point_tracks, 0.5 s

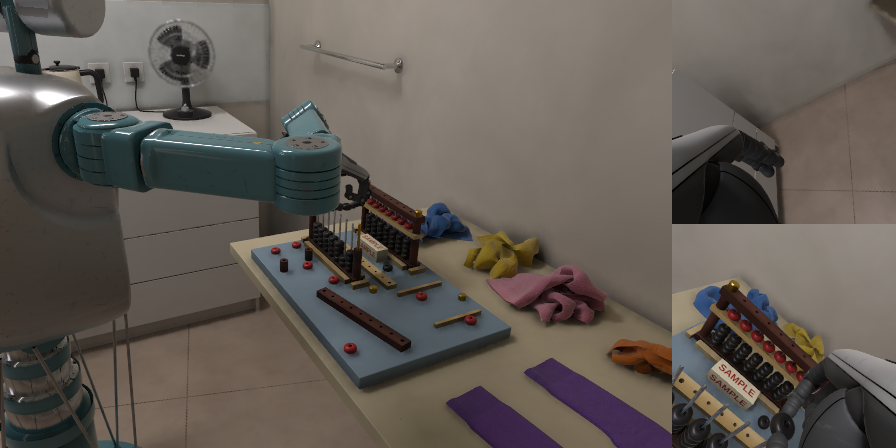R 23 -26 1103, -4 91 41, 89 -16 42, 9, tips 17 30 107, 18 63 108, 6 45 63. L -663 -38 1412, -12 95 29, -60 17 -79, 96, tips 15 12 123, 21 -106 124, 4 -106 125. Base. Camera 1385, 4 -91 -40
0: (349.0, 154.6, 1.054)
1: (340.2, 211.3, 1.097)
2: (352.4, 209.3, 1.109)
3: (0.017, 0.030, 0.107)
4: (0.018, 0.063, 0.108)
5: (0.006, 0.045, 0.063)
10: (84.6, 164.4, 1.377)
11: (63.7, 212.0, 1.366)
12: (105.8, 205.6, 1.457)
13: (0.015, 0.012, 0.123)
14: (0.021, -0.106, 0.124)
15: (0.004, -0.106, 0.125)
base: (0.000, 0.000, 0.000)

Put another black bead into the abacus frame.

0: (349.6, 161.7, 1.054)
1: (342.3, 218.0, 1.098)
2: (350.7, 216.5, 1.107)
3: (0.018, 0.035, 0.104)
4: (0.019, 0.056, 0.105)
10: (84.7, 164.3, 1.377)
11: (63.7, 211.9, 1.366)
12: (105.9, 205.5, 1.457)
